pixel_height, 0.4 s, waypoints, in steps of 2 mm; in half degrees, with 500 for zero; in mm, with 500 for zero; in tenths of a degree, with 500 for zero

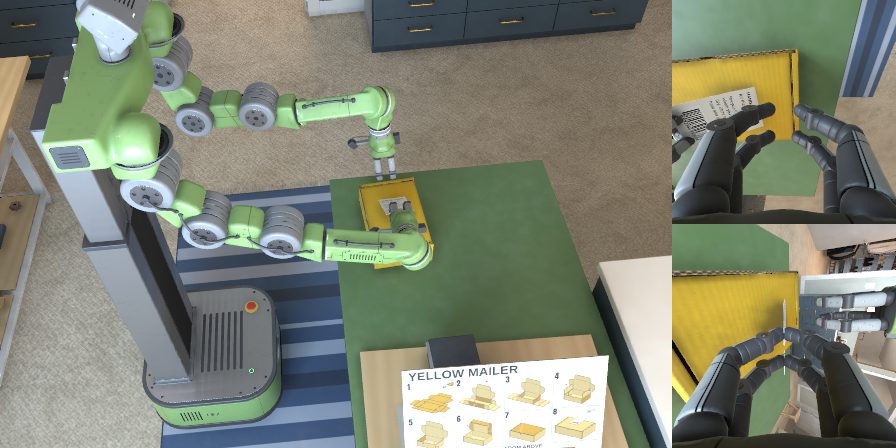R 98 1420 1179, -6 50 86, -3 -87 50, 0, tips 19 -5 145, 18 6 146, -18 6 146, -18 -6 145. L 69 1409 1324, 10 99 -3, -4 3 100, 20, tips 18 18 146, 18 -18 147, -18 -18 146, -18 18 147. Base. Camera 2350, -4 78 63, 100 5 0

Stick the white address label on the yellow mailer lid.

R398218457500500500500t500507497i500485492m500483491r500512495 L389183467502490509501t500500500i500500500m500500500r500501500 B500500500
